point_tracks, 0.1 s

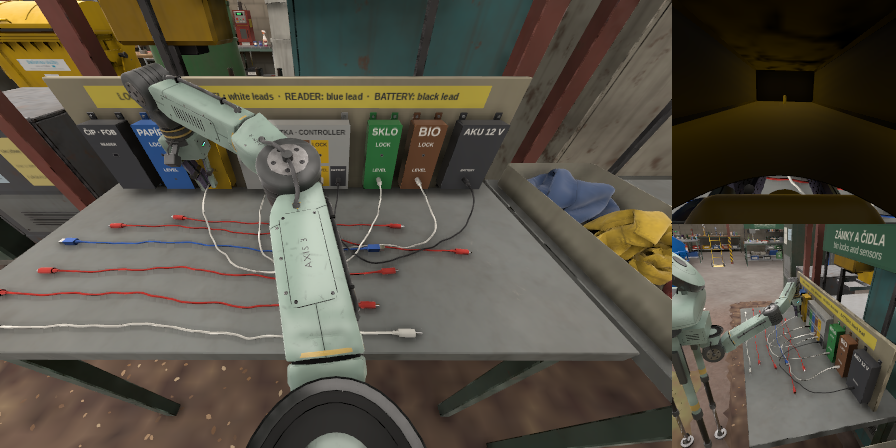R -364 -122 639, -1 60 80, 100 -1 1, 12. Base. Head 0 42. Camera 407, 0 -74 -67
0: (185.2, 143.0, 0.543)
1: (201.9, 180.4, 0.638)
2: (213.0, 180.3, 0.639)
base: (0.000, 0.000, 0.000)
head: (0.001, 0.732)

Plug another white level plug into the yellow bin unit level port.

0: (188.0, 141.3, 0.550)
1: (206.3, 178.1, 0.647)
2: (213.3, 178.0, 0.647)
